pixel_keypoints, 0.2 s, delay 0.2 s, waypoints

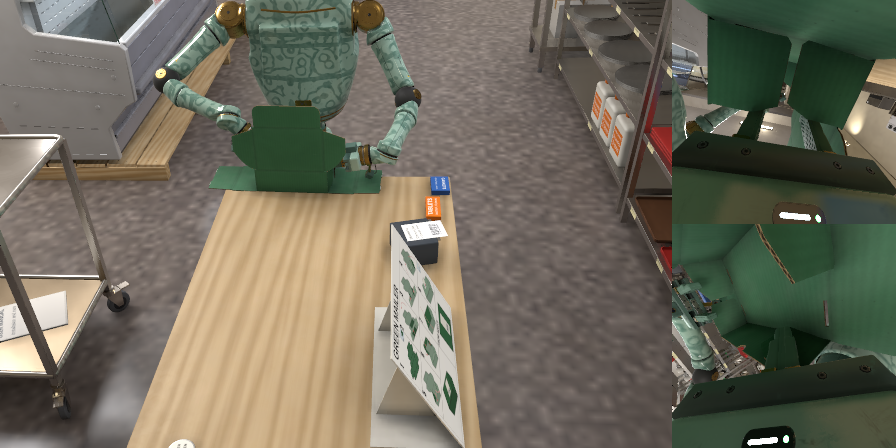R -205 -220 2268, 72 63 28, -67 54 50, 0. L -37 -207 2174, -97 10 23, -13 57 -81, 47. Base. Camera 1176, -4 -81 -58

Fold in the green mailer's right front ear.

R406366490434399490430405490 L523399502486416501489397504 B500500500
